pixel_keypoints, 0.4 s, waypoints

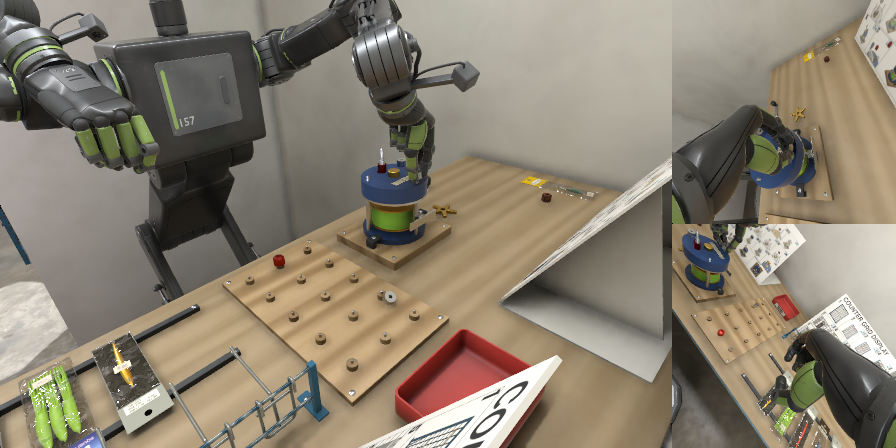R -268 -64 502, 7 87 49, 91 14 -38, 13, tips 18 27 106, 18 67 108, 6 43 74, -10 40 66, -22 39 60. L 137 -89 658, 8 87 49, -47 47 -75, 7, tips 14 -35 124, 24 -56 124, 6 -58 125, -10 -43 56, -22 -42 51. Base. Camera 408, -7 -87 -49

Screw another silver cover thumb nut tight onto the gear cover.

R259280499284424501305428498t500499500i500501500m500500500r500500500l500500499 L582315500578425504582419496t502478491i497510496m499512494r500500500l500500500 B500500500
